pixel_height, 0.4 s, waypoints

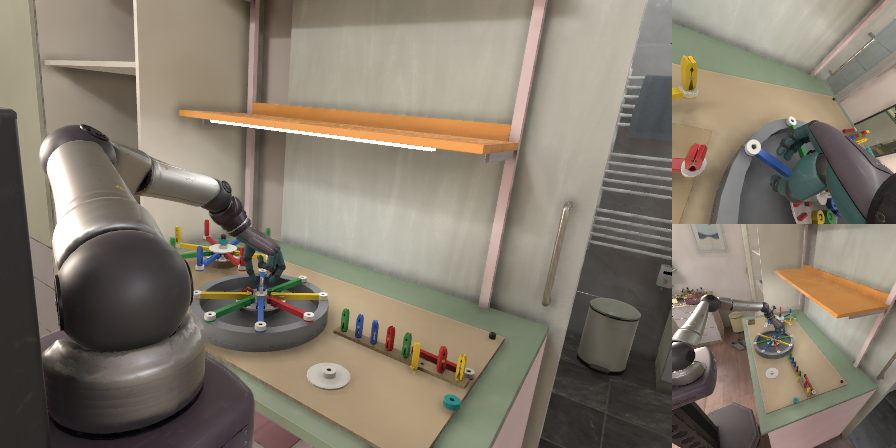R -149 417 1000, 1 100 0, 98 -1 18, 28, tips 14 25 124, 24 68 125, 7 68 126, -10 41 61, -22 40 55. Base. Camera 483, 2 26 97, 100 -8 0

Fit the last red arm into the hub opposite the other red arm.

R262273072500500500501t500500500i500501500m500501500r500500503l500500503
